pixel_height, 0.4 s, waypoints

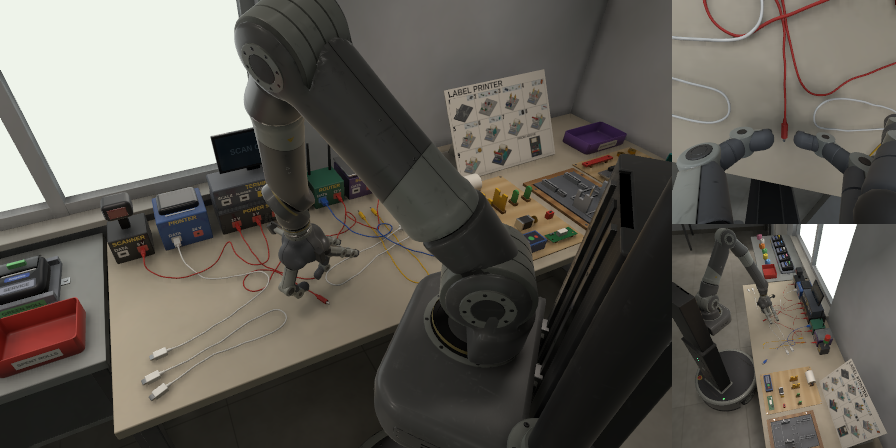R -75 759 718, 10 99 10, 67 -14 73, 23, tips 0 -24 158, 30 125 157, 0 22 161, -30 125 157. Base. Camera 816, -1 63 78, 100 2 0

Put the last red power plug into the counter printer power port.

R313289022500499500494t500502500i500498502m500495498r500499500 B500500500
